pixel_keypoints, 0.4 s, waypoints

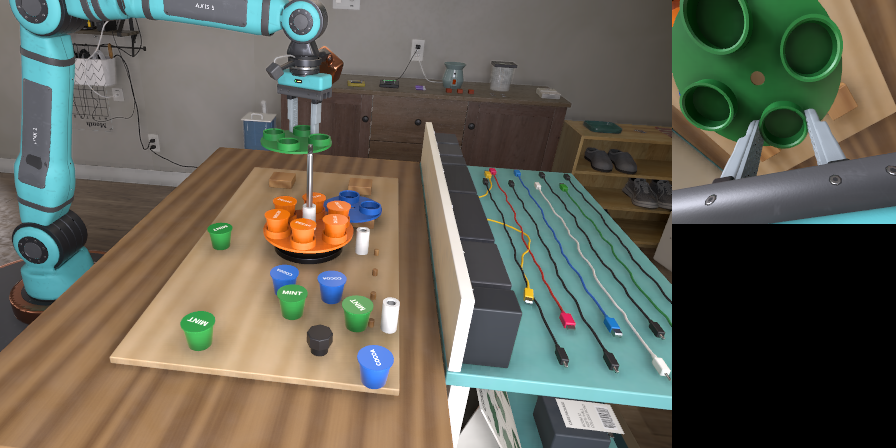R -71 -213 1082, -4 89 46, -87 -25 42, 45. Camera 492, 4 -89 -45

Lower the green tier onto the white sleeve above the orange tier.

R476223346489324356461319351
